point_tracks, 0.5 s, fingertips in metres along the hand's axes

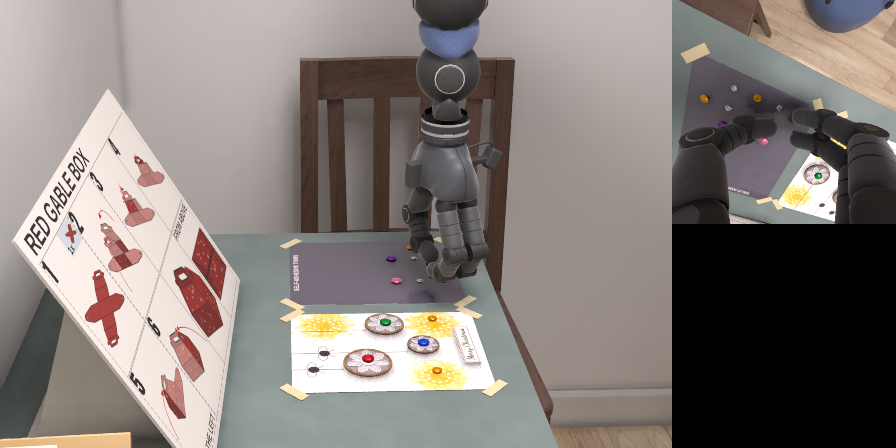R 132 57 1307, -1 91 41, 41 38 -83, 16, tips 0 -20 159, 15 19 161, -15 18 160. Base. Camera 1426, 1 -91 -42
0: (441.1, 181.3, 1.257)
1: (429.7, 261.0, 1.322)
2: (443.3, 272.5, 1.292)
3 thumb: (0.000, -0.020, 0.159)
4 index: (0.015, 0.019, 0.161)
5 middle: (-0.015, 0.018, 0.160)
base: (0.000, 0.000, 0.000)

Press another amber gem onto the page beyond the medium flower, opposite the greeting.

0: (438.7, 181.0, 1.302)
1: (428.1, 257.8, 1.367)
2: (440.9, 269.0, 1.337)
